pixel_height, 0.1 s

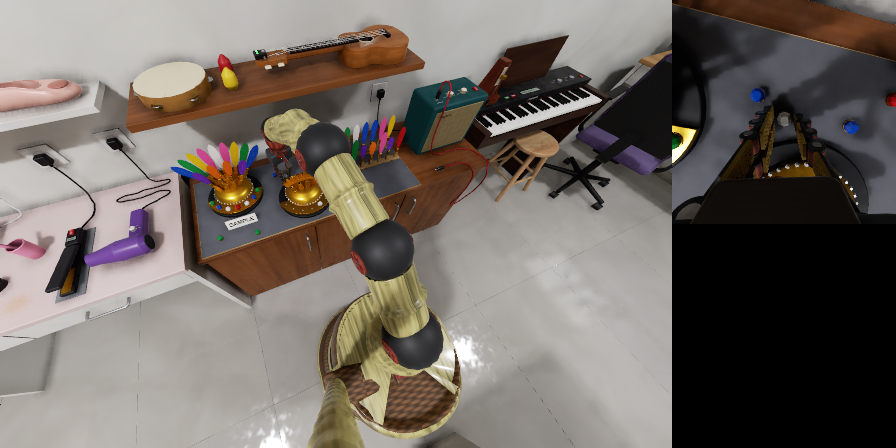R -235 773 729, -7 98 18, 80 -5 60, 28. Base. Camera 808, 0 86 51, 100 0 0

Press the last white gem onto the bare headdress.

R284173035500500500472 B500500500
